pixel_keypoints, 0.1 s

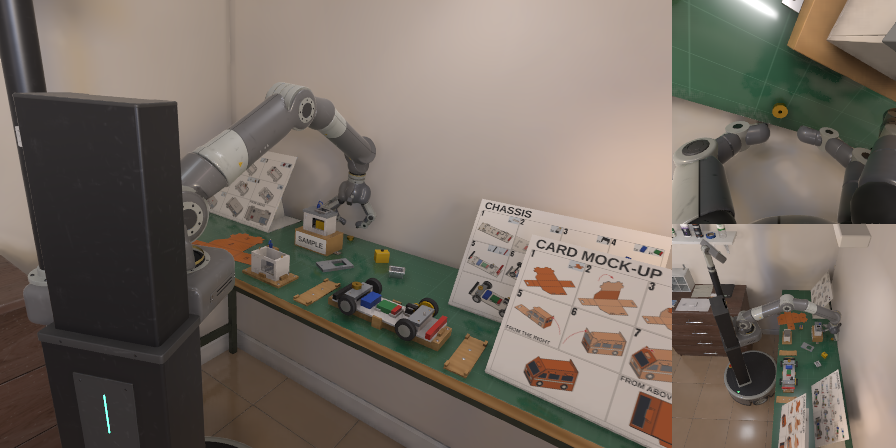R 53 3 1476, -9 87 49, -96 -22 20, 33, tips 0 -29 158, 30 124 157, 0 27 160, -30 124 157. Base. Camera 539, 7 -94 -33

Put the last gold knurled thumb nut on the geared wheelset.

R517459502519506503507502501t500500500i500500501m500500500r500500500 B500500500
